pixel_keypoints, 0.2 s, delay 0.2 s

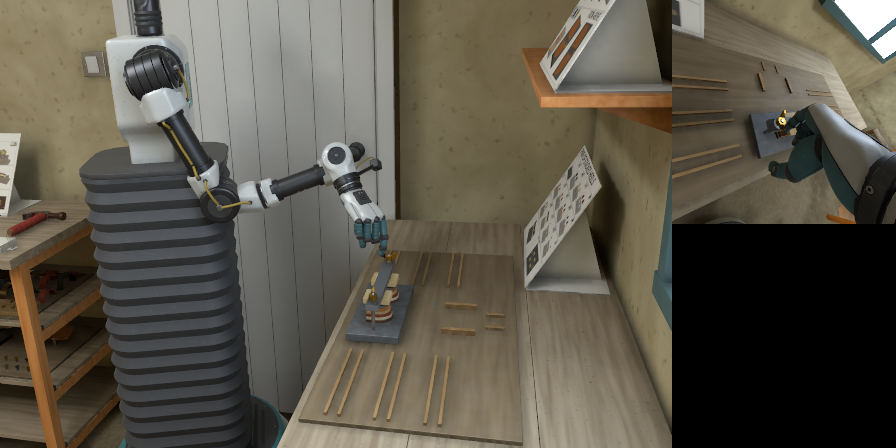R 84 53 1575, 4 95 32, 57 24 -79, 35, tips 15 14 124, 15 85 125, 7 43 74, -10 40 66, -21 39 59. Base. Camera 1486, -4 -95 -32

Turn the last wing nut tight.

R548460497541529494555537500t500500500i500493500m500500500l499500500 B500500500
